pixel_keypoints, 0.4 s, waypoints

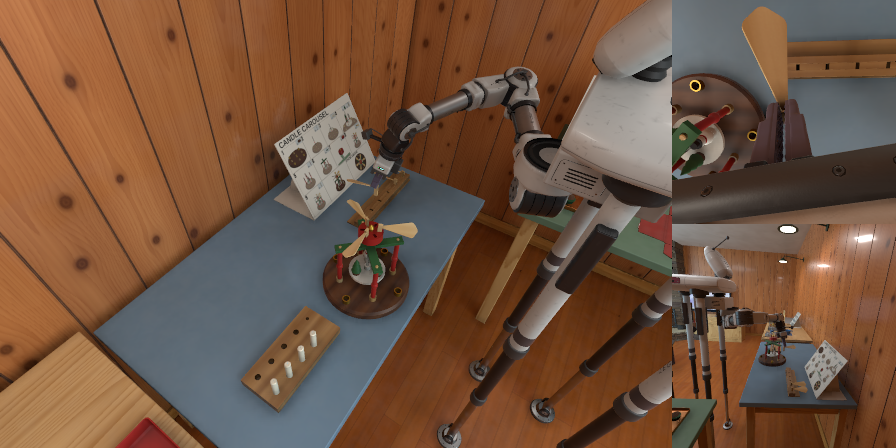R 120 -126 1188, -24 59 77, 40 -66 63, 5. Base. Camera 990, 0 -70 -72

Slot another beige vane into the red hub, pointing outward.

R548391359531446368533440365
